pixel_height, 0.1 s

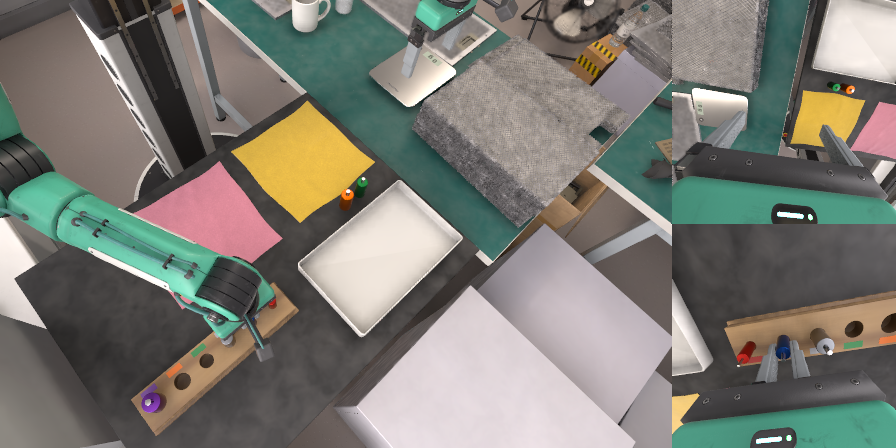R -100 769 155, 1 100 1, -73 1 -68, 18. L 223 530 604, 0 100 0, -73 0 -68, 110. Base. Camera 819, 8 90 42, 100 -9 0

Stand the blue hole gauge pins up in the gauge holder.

R248316050500500500530 L428054290 B500500500
